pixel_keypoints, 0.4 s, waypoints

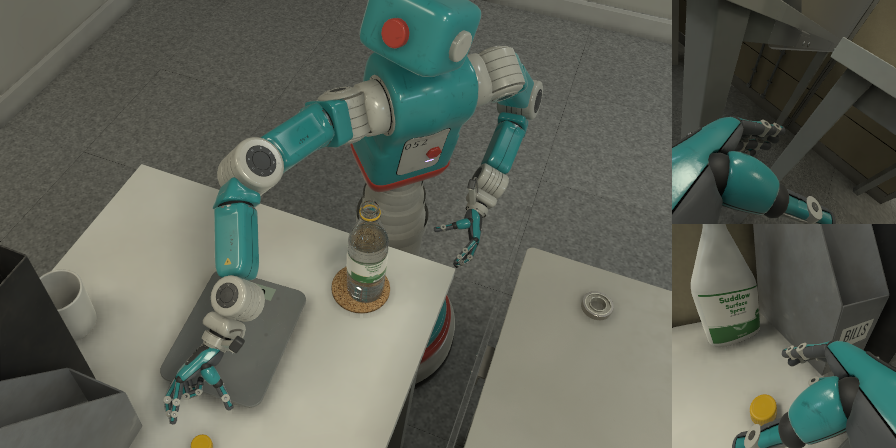R -188 261 975, 18 98 3, -97 19 -16, 63, tips 10 -8 81, 16 70 82, 4 70 83, -7 27 44, -14 25 40. L 218 41 1369, -89 46 -6, -45 -81 39, 63, tips 10 8 81, 14 -69 82, 3 -70 83, -8 -70 80, -19 -69 68. Camera 1732, 0 -64 -77

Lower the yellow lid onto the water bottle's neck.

R351661517t500500500i500500500m500501500r500500500l500500500 L661499512598514512620566512
